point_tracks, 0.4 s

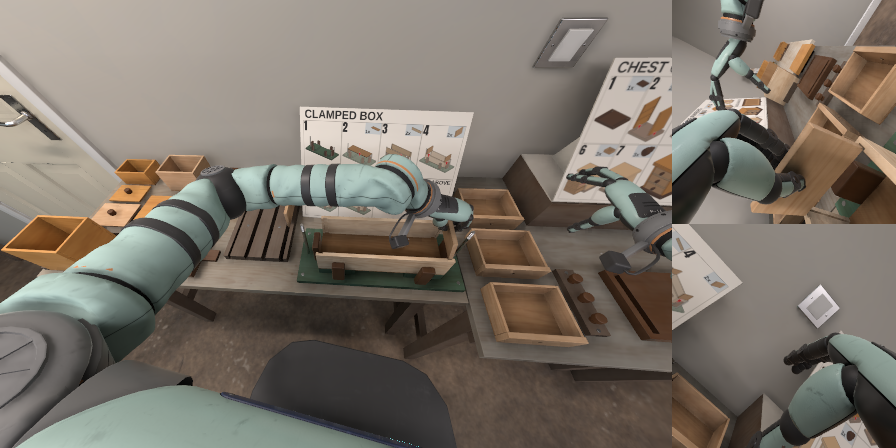R 452 -40 424, 6 1 100, 4 -100 0, 81, tips 13 -10 103, 18 89 104, 3 90 105. L 234 6 464, 33 36 87, -94 10 31, 4, tips 13 -32 105, 18 -49 105, 3 -49 105. Base. Head 12 48. Camera 550, -3 -58 -81
0: (662.3, 192.7, 0.304)
1: (572.5, 228.2, 0.424)
2: (574.6, 175.1, 0.424)
3: (0.013, -0.010, 0.103)
4: (0.018, 0.089, 0.104)
5: (0.003, 0.090, 0.105)
10: (456.6, 199.6, 0.359)
11: (441.7, 226.5, 0.467)
12: (454.6, 225.4, 0.460)
13: (0.013, -0.032, 0.105)
14: (0.018, -0.049, 0.105)
15: (0.003, -0.049, 0.105)
base: (0.000, 0.000, 0.000)
head: (0.210, 0.838)

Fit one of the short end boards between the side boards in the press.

0: (662.1, 192.6, 0.304)
1: (572.4, 228.1, 0.424)
2: (574.5, 175.0, 0.424)
10: (455.6, 198.9, 0.361)
11: (442.5, 227.0, 0.468)
12: (453.1, 226.1, 0.461)
13: (0.014, -0.045, 0.100)
14: (0.017, -0.040, 0.102)
15: (0.003, -0.044, 0.103)
